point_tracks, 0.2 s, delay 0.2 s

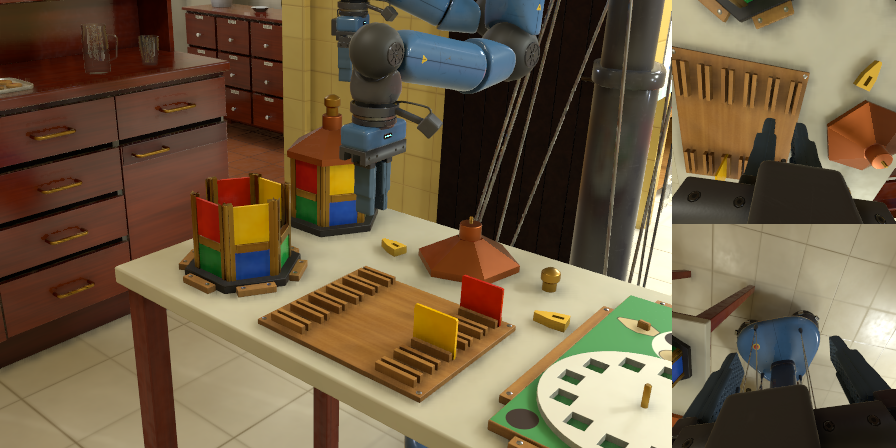R 36 -340 1685, -1 93 38, 31 -36 88, 94. L 53 -31 1120, -1 92 38, 66 -28 69, 20. Base. Camera 526, 1 -93 -38
0: (352.4, 15.2, 1.640)
1: (343.7, 75.3, 1.635)
2: (358.5, 66.2, 1.735)
10: (373.1, 123.0, 1.074)
11: (379.1, 198.4, 1.134)
12: (362.1, 205.5, 1.106)
base: (0.000, 0.000, 0.000)

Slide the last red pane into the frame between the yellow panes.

10: (431.2, 153.2, 1.032)
11: (434.6, 230.1, 1.091)
12: (418.4, 238.2, 1.063)
